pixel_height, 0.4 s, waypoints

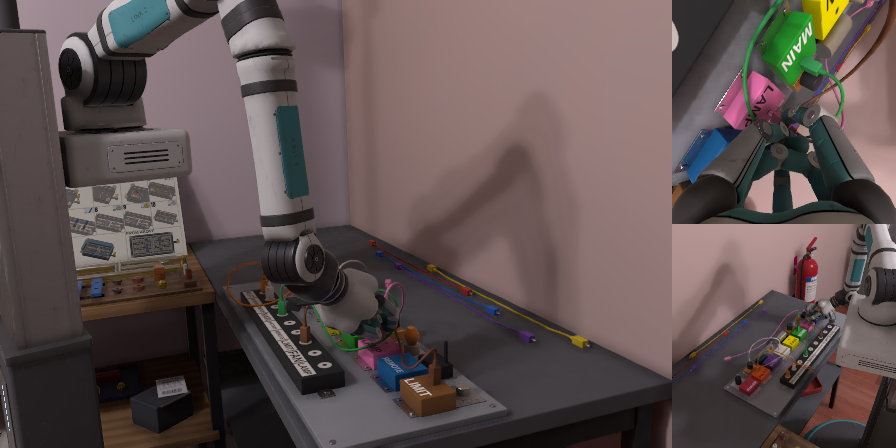R 59 368 983, 51 62 60, 78 -63 0, 14, tips 0 11 130, 11 -7 145, -14 -19 85, -9 6 144, 14 8 111. Base. Camera 445, -1 19 98, 100 4 0

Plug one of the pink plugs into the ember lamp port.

R383326070499500500502t500507492i482511487m501502508r515488488l505499491 B500500500
